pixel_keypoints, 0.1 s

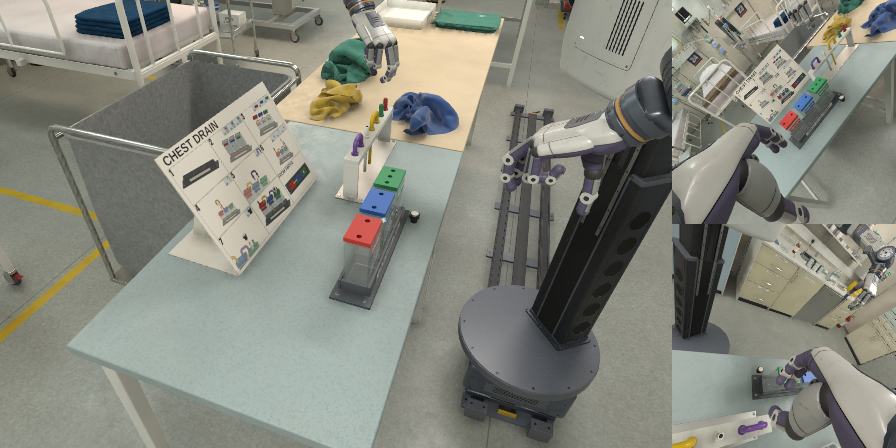R 104 -358 1080, -1 77 63, 59 52 -62, 28, tips 16 26 123, 24 69 125, 6 70 125, -10 40 65, -21 39 59. L 296 -44 634, -1 78 63, 77 41 -49, 81, tips 15 2 125, 24 -95 125, 6 -95 126, -10 -40 66, -21 -38 59. Camera 724, 0 -77 -63

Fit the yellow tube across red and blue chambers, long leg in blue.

R545212552533282548550291551t500496501i500503501m500502501r500500501l500500501 L738333500745472502676433498t500500500i500500500m500500500r500500500l501500500
